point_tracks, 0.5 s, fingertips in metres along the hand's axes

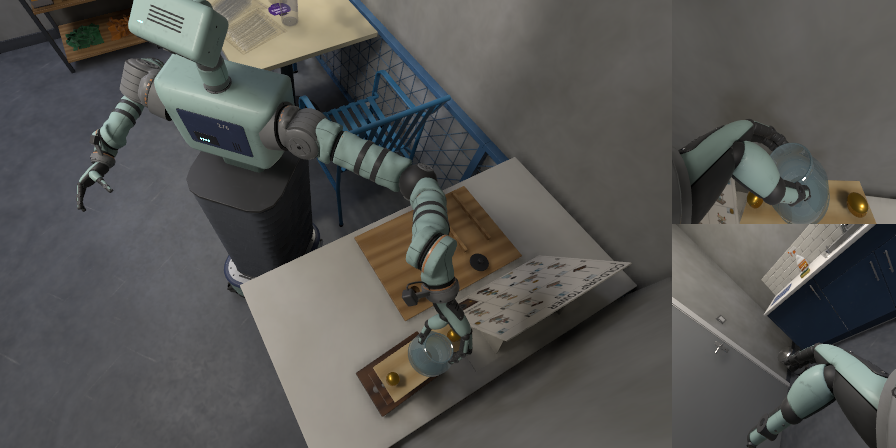R -705 -75 1063, 48 82 -31, -86 51 1, 81, tips 13 -10 103, 18 89 104, 3 90 105. L 196 238 694, -28 80 53, -87 -45 21, 48, tips 13 -8 104, 20 -68 105, 5 -69 106. Base. Camera 1115, 3 -48 -88
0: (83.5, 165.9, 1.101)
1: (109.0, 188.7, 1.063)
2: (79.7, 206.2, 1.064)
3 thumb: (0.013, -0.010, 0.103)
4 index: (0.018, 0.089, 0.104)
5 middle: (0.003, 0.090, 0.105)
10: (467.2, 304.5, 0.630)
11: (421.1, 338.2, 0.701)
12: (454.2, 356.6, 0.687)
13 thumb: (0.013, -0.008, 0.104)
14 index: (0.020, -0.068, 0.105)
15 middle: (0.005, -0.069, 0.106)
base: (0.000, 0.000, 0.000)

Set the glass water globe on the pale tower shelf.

0: (83.4, 166.0, 1.101)
1: (108.9, 188.7, 1.063)
2: (79.7, 206.3, 1.064)
10: (464.6, 306.9, 0.635)
11: (423.3, 340.8, 0.708)
12: (449.0, 355.1, 0.696)
13 thumb: (0.015, -0.041, 0.096)
14 index: (0.018, -0.050, 0.102)
15 middle: (0.005, -0.051, 0.101)
base: (0.000, 0.000, -0.001)
